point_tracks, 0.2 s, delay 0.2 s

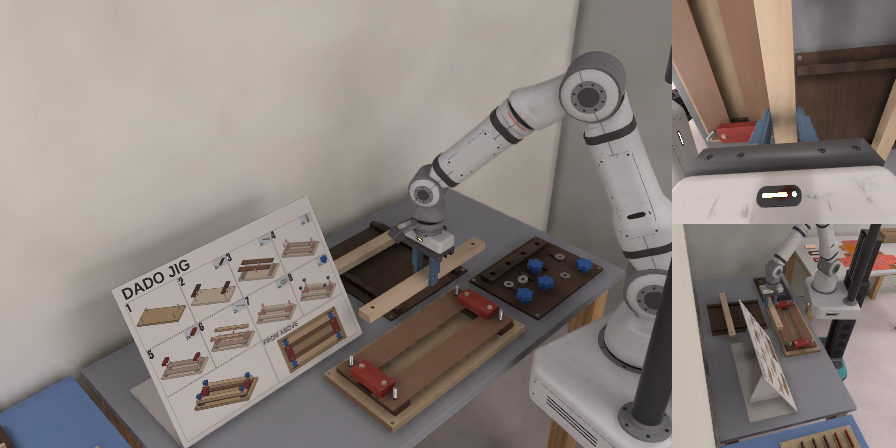R 194 110 1586, 4 83 55, -67 -39 63, 32. Base. Camera 1922, -4 -84 -55
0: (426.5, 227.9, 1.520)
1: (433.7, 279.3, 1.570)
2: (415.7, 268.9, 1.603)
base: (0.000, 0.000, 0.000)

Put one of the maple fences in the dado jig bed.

0: (410.5, 254.8, 1.457)
1: (412.7, 304.0, 1.516)
2: (405.6, 299.6, 1.529)
